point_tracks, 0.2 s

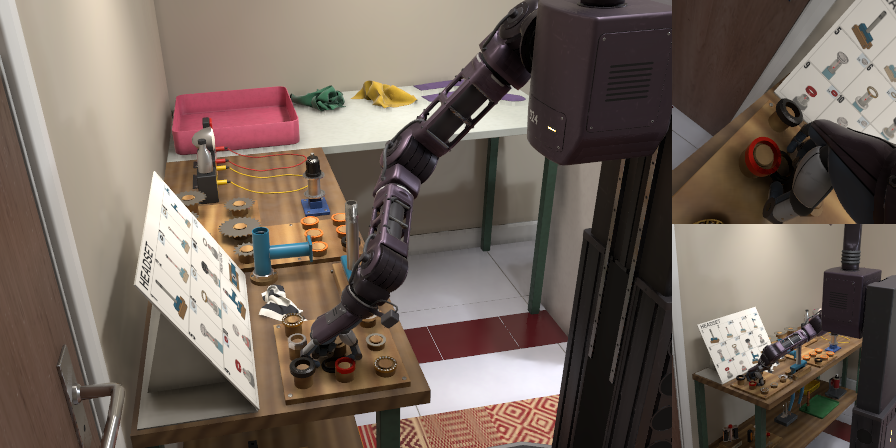R -6 245 1150, 5 89 46, -99 11 -10, 27, tips 13 12 90, 13 67 91, 6 37 62, -8 34 55, -18 33 50. Base. Camera 1557, -4 -89 -46
0: (327.7, 307.5, 1.095)
1: (345.0, 363.2, 1.153)
2: (318.3, 366.8, 1.148)
3: (0.013, 0.012, 0.090)
4: (0.013, 0.067, 0.091)
5: (0.006, 0.037, 0.062)
6: (-0.008, 0.034, 0.055)
7: (-0.018, 0.033, 0.050)
base: (0.000, 0.000, 0.000)

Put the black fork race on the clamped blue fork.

0: (327.5, 307.7, 1.095)
1: (344.2, 363.3, 1.153)
2: (319.0, 366.8, 1.148)
3: (0.014, 0.017, 0.090)
4: (0.013, 0.064, 0.091)
7: (-0.017, 0.033, 0.050)
